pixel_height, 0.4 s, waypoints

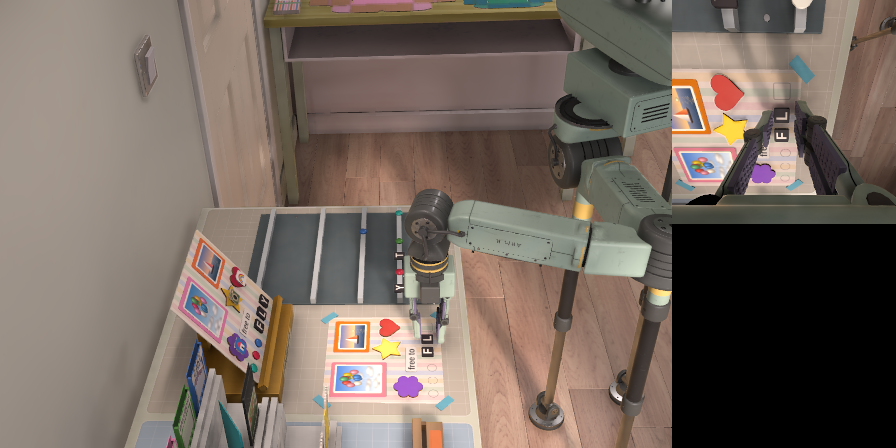R 109 1005 1031, 1 100 0, 100 -1 -5, 27. Base. Camera 1031, -3 60 80, 100 6 0

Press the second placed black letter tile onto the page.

R438329022500501488500 B500500500
